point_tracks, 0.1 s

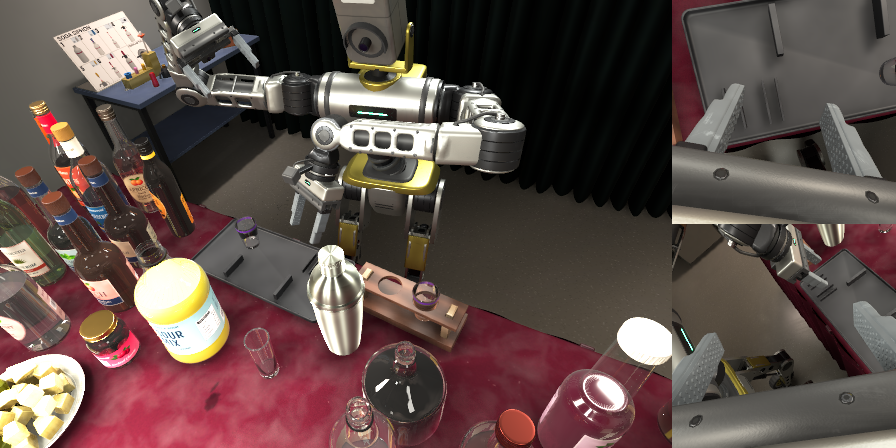R -218 -306 841, 64 77 -5, -75 61 -25, 110. L -64 9 847, -26 86 44, -60 -50 62, 65. Base. Camera 694, -9 -73 -68
0: (193.4, 31.9, 0.847)
1: (254.6, 58.9, 0.857)
2: (203.2, 91.5, 0.825)
10: (318.3, 174.9, 0.793)
11: (293.5, 217.2, 0.873)
12: (316.1, 238.0, 0.820)
base: (0.000, 0.000, 0.000)

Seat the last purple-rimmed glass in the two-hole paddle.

0: (193.4, 31.9, 0.848)
1: (254.6, 58.9, 0.857)
2: (203.3, 91.6, 0.825)
10: (296.3, 170.2, 0.816)
11: (274.2, 209.3, 0.901)
12: (290.6, 231.2, 0.845)
